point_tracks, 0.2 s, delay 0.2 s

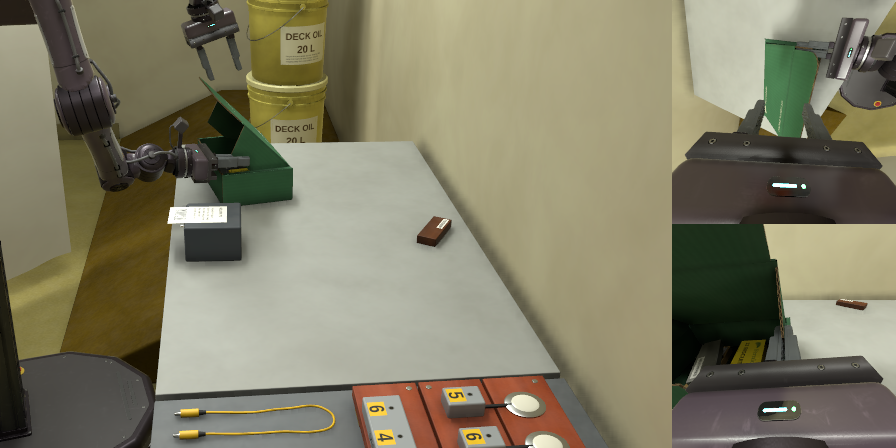R -206 -141 1855, 92 -6 38, 37 40 -84, 2. L -247 -341 1837, 24 83 50, -89 39 -22, 54. Base. Camera 776, 3 -90 -43
0: (188.9, 160.9, 1.809)
1: (241.0, 157.8, 1.864)
2: (243.7, 161.1, 1.845)
10: (205.5, 16.2, 1.777)
11: (207.2, 74.2, 1.829)
12: (238.4, 62.5, 1.845)
base: (0.000, 0.000, 0.000)

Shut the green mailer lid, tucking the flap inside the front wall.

0: (189.5, 161.2, 1.808)
1: (241.8, 158.4, 1.862)
2: (244.2, 161.4, 1.846)
10: (216.7, 40.6, 1.769)
11: (217.1, 98.0, 1.821)
12: (248.7, 86.5, 1.837)
